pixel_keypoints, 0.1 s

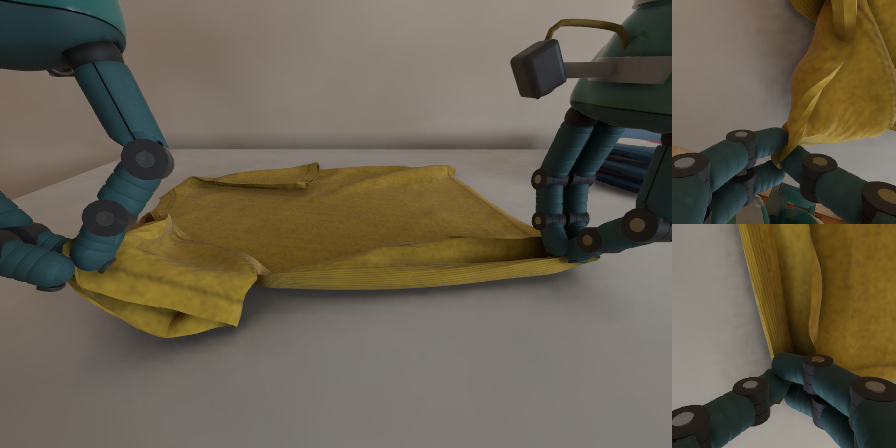R 186 14 210, 0 86 51, 1 -51 86, 0, tips 0 -5 144, 12 1 144, -12 7 147. L -130 12 135, 13 97 21, 91 -20 37, 0, tips 0 6 143, 12 -6 146, -12 -7 145. Base. Head 0 29. Camera 946, 0 -88 -48

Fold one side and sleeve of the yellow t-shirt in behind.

R833269496748548493725520510t500508496i500498499m500492496 L144200503264598471199621456t500494498i500506497m500505498
